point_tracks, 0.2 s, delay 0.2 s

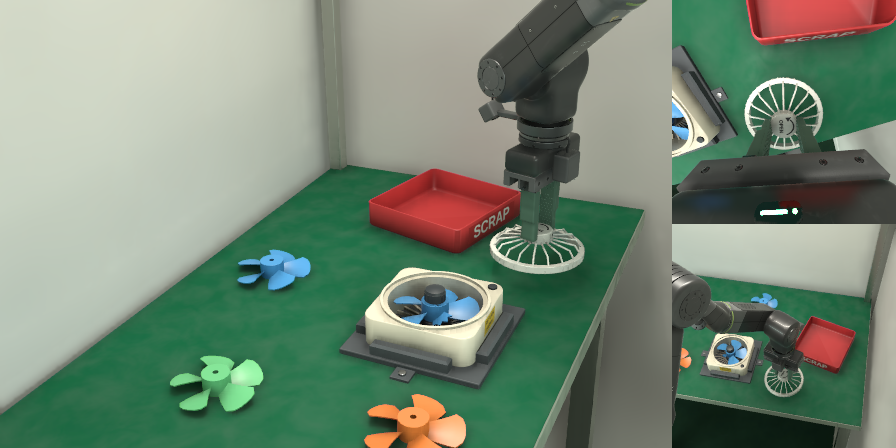R 273 2 1148, 4 90 43, 68 -34 64, 34. Camera 584, -5 -90 -43
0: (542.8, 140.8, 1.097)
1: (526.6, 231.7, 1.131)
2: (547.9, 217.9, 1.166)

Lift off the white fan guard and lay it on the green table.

0: (540.9, 162.0, 1.110)
1: (517.5, 251.8, 1.144)
2: (553.7, 236.9, 1.179)
